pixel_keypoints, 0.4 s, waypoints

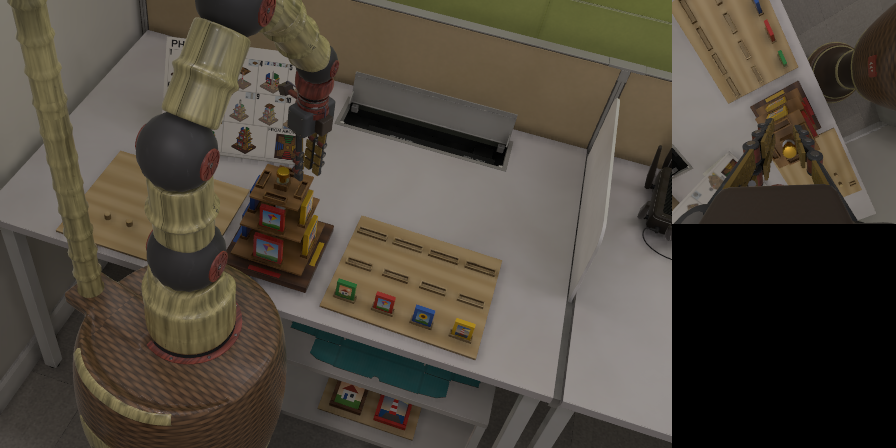R -65 -122 1671, -10 68 73, -68 49 -54, 30. Base. Camera 1454, 9 -68 -73

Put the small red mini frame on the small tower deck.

R488378503486428505481450501
